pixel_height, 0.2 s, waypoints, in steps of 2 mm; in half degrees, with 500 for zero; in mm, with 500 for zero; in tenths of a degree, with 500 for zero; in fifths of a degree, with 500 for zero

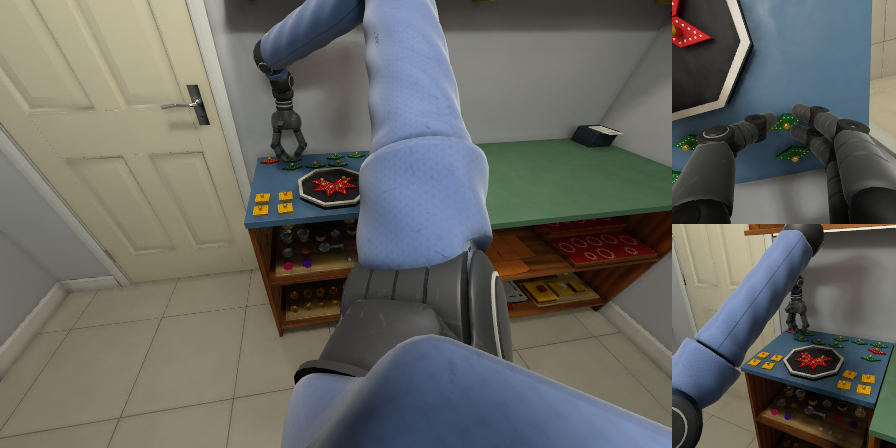R -182 419 938, 0 100 -1, -99 0 15, 18, tips 0 -21 177, 15 19 178, -15 19 178. Base. Head -64 39. Camera 1270, 0 63 77, 100 0 0

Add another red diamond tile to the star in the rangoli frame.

R281151426502511500501i500500500m500501500 B500500500
